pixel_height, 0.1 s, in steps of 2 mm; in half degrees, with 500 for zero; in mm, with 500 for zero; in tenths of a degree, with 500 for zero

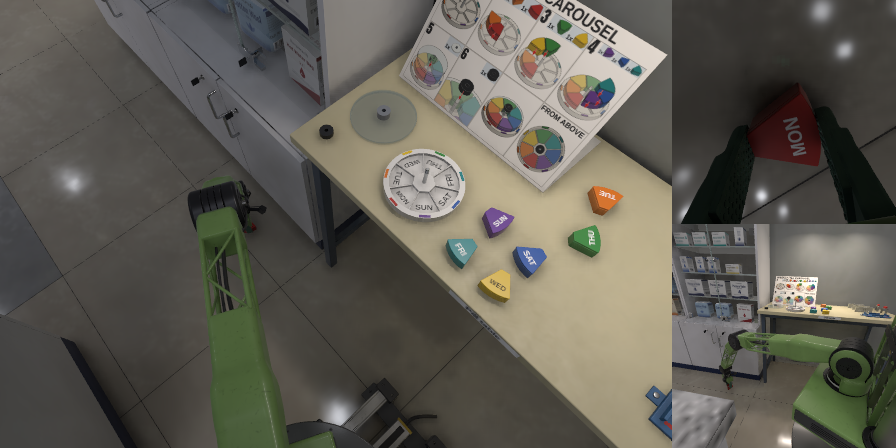R -403 1580 783, 0 100 0, 28 0 -96, 47. Base. Camera 1596, -3 90 44, 100 3 0

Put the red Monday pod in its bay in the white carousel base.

R246222020500500500494 B500500500
